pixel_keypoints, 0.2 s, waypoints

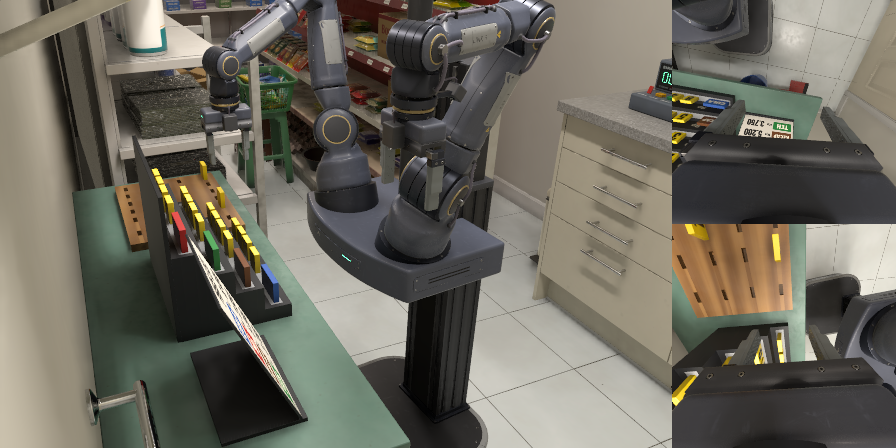R -257 -162 1491, 0 89 45, 92 -18 35, 70. L 116 -57 991, 0 89 45, 49 39 -78, 110. Base. Camera 724, 0 -89 -45

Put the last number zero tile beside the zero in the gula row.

done
